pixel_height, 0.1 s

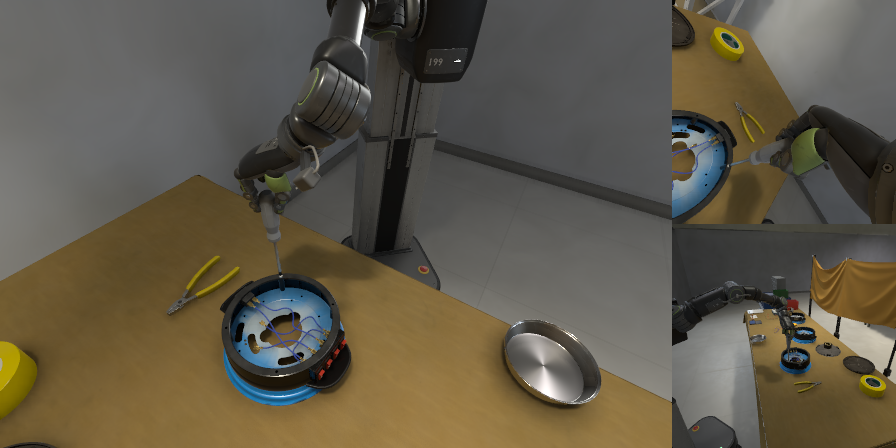R -105 322 414, 2 99 13, -95 -2 32, 17, tips 16 31 113, 25 63 113, 9 66 114, -12 41 61, -26 46 51. Camera 579, 1 66 75, 100 -2 0

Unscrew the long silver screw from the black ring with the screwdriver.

R267208246501500499485t507539479i498483494m497481492r500500500l500500500
